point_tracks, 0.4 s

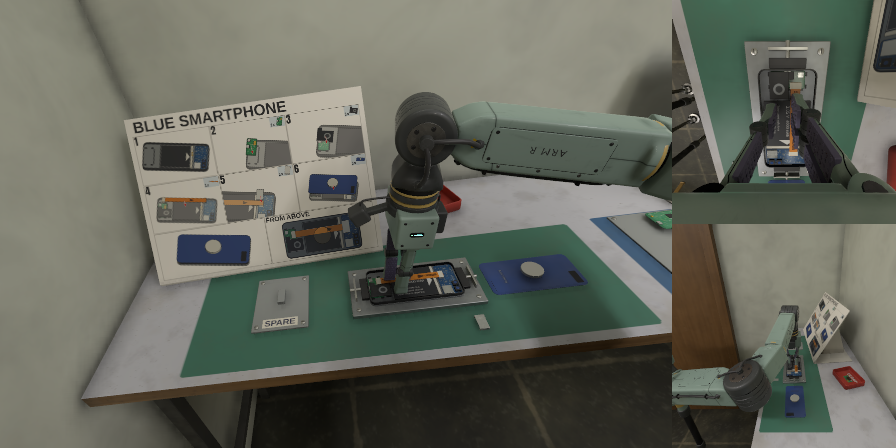R 102 85 550, 0 80 61, -5 -60 79, 18. Camera 443, -11 -79 -60
0: (408.7, 215.1, 0.477)
1: (401.1, 284.8, 0.535)
2: (396.4, 267.5, 0.565)

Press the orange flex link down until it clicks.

0: (408.6, 215.5, 0.479)
1: (401.0, 285.2, 0.536)
2: (396.3, 267.9, 0.566)
